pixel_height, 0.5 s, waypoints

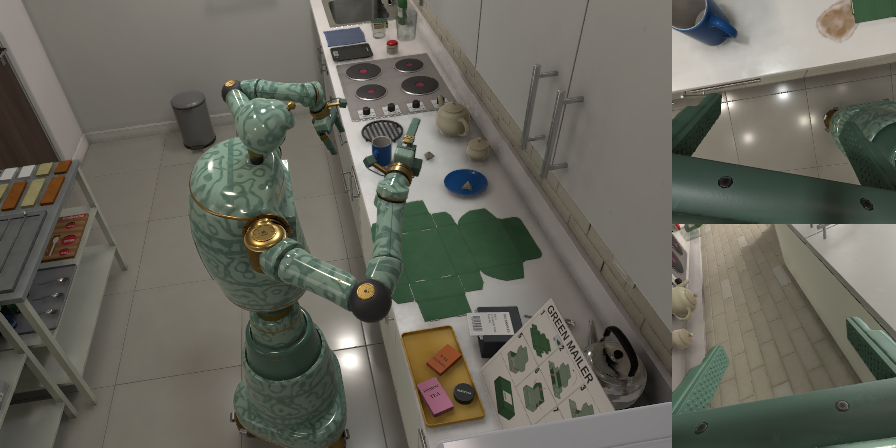R 139 802 1232, 35 -17 92, 7 -97 -21, 110. L -84 1056 1652, 35 93 5, -24 15 -96, 110. Base. Camera 1273, -6 66 75, 100 8 0

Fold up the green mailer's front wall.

R442206331524564628500 B500500500
